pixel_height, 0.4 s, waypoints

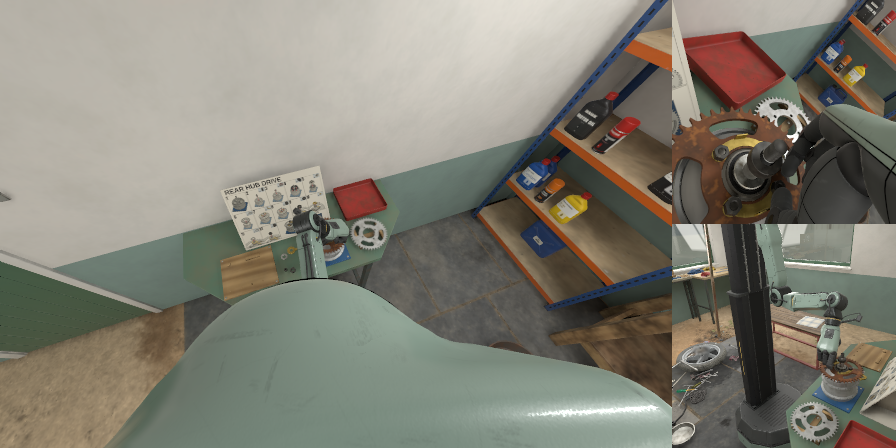R -15 849 459, -8 100 -4, 85 9 52, 7, tips 22 38 129, 25 73 131, 8 54 82, -13 50 72. Base. Head -14 58. Camera 993, 0 84 53, 100 0 0

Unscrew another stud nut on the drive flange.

R331239141499528499499t499500500i500501500m500499507r500498508 B500500500
